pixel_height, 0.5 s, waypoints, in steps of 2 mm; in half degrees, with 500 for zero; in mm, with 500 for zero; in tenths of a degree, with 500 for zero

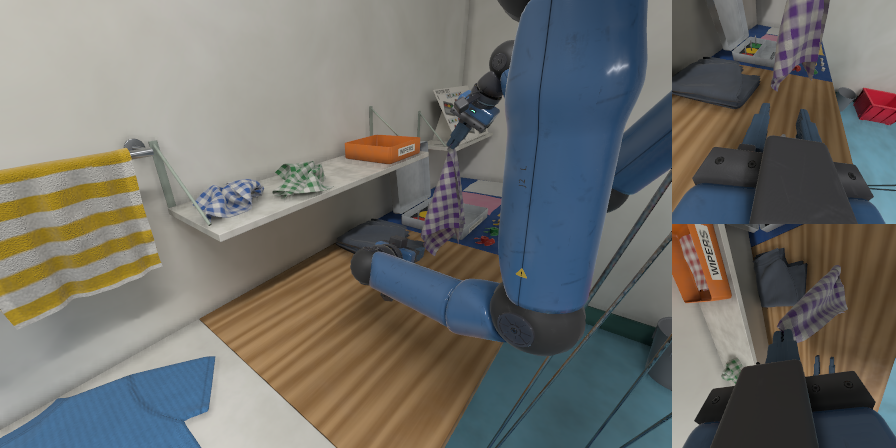R 306 165 860, -28 83 48, 67 53 -52, 2. L 172 413 729, 57 29 77, 79 5 -61, 40. Base. Camera 1408, -3 41 91, 100 6 0

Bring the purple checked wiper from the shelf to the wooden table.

R453141621494518510503 L415251494499497493500 B500500500
